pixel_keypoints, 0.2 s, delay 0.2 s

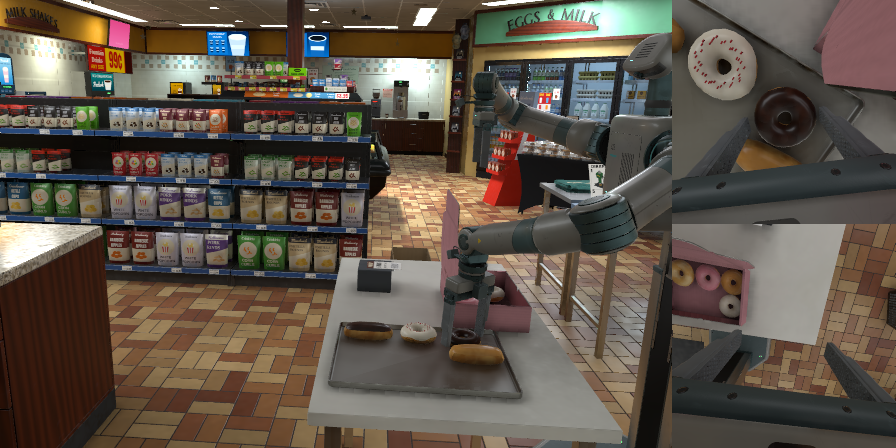R 491 -215 1897, -2 97 23, 6 -23 97, 128. L 324 286 1423, -6 95 30, 84 -12 53, 106. Base. Camera 630, 2 -97 -23

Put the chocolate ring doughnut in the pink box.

R644352500 L631606501642662501607678501 B500500500
